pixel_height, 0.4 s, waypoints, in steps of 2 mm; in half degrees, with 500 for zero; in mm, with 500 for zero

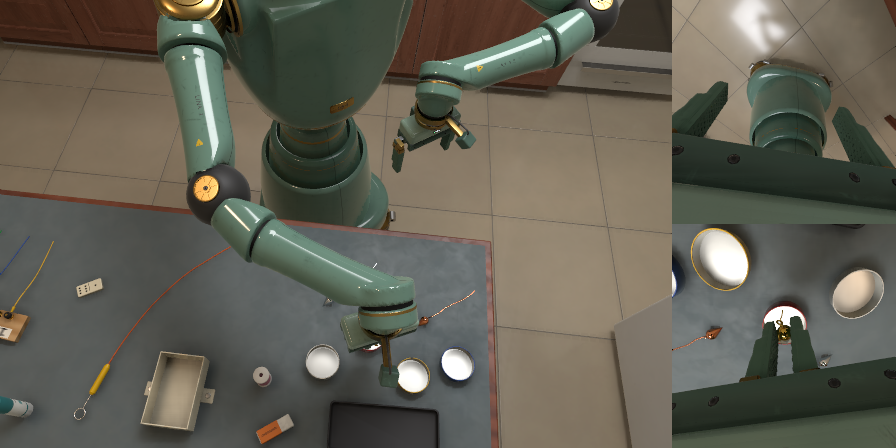R 70 825 204, -1 100 1, -95 0 -31, 14. L 185 831 596, 1 100 1, -88 1 -47, 110. Camera 1683, 1 89 46, 100 -1 0

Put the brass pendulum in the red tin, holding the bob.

R374331411499500500486 L420154426
